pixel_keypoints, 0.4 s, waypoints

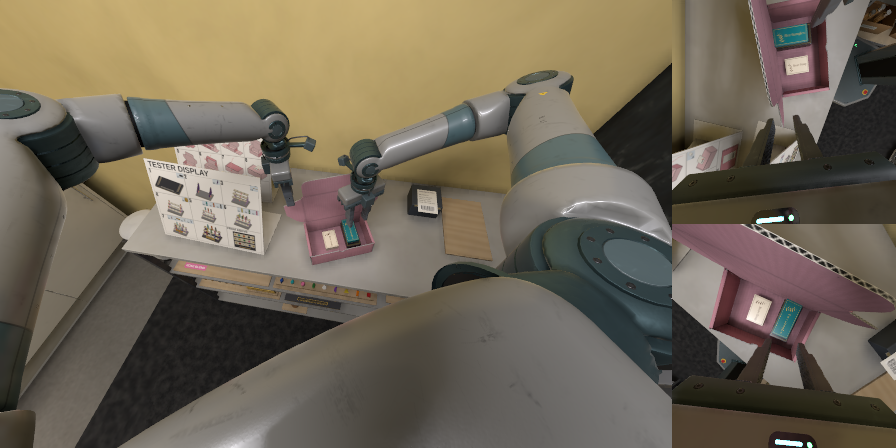R 70 -15 747, -1 54 84, 88 -40 26, 47. L -146 -85 706, 0 54 84, 22 82 -53, 34. Base. Head -26 57. Camera 1655, 0 -54 -84

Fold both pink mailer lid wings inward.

R543432441533482439540463455 L445416500
